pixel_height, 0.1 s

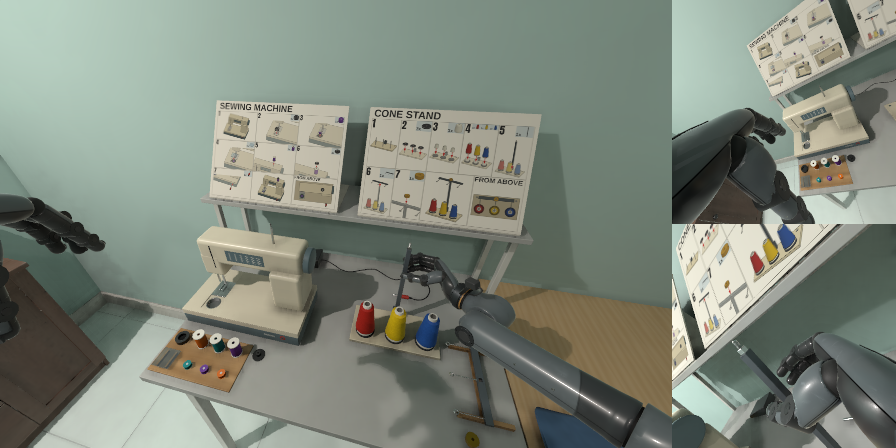R 199 506 529, -92 21 34, 34 -6 94, 35, tips 17 21 123, 26 73 124, 6 72 125, -15 71 121. L -315 210 204, 4 100 6, 13 5 -99, 96, tips 17 13 122, 29 -106 123, 6 -107 125, -18 -107 121. Base. Head -3 34. Camera 728, 0 56 83, 100 0 0

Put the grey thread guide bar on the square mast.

R407268223500500500501t500499500i500501500m500501500r499502499 B500500500
